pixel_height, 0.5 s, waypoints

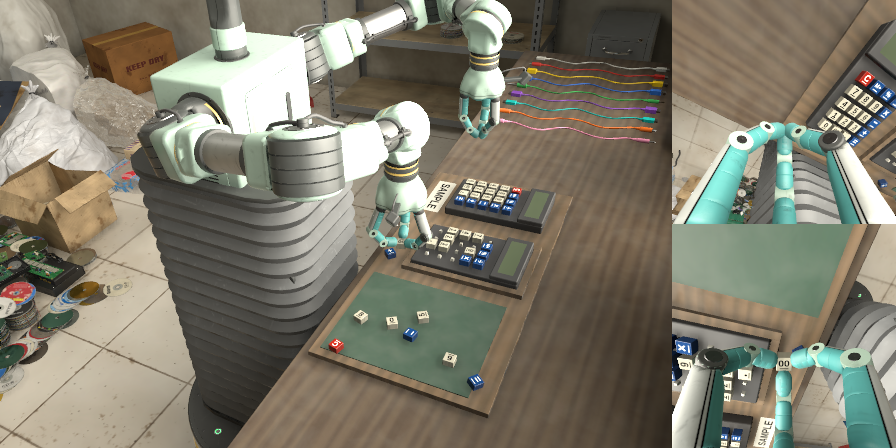R 71 687 914, -1 100 0, -72 -1 69, 17, tips 0 -16 132, 14 8 132, -14 8 132. L 272 623 1225, 0 100 1, 55 1 -84, 0, tips 0 9 147, 7 -2 147, -6 -3 147. Base. Camera 744, -4 57 82, 100 8 0

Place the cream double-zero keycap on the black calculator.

R429231057500379500485t500502498i497498497m503498498 L478130122500500500501t500497498i495504498m505503497 B500500500
